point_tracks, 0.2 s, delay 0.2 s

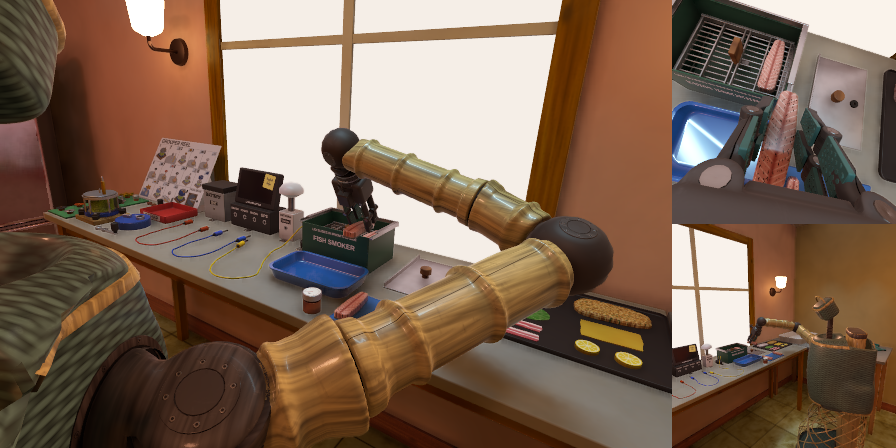R 69 -15 1037, 25 65 72, 83 24 -51, 36. Camera 1335, 3 -95 -31
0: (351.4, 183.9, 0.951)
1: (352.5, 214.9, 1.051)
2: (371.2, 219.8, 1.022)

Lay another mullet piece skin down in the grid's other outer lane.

0: (337.5, 175.6, 1.035)
1: (339.6, 204.2, 1.137)
2: (355.8, 208.9, 1.110)
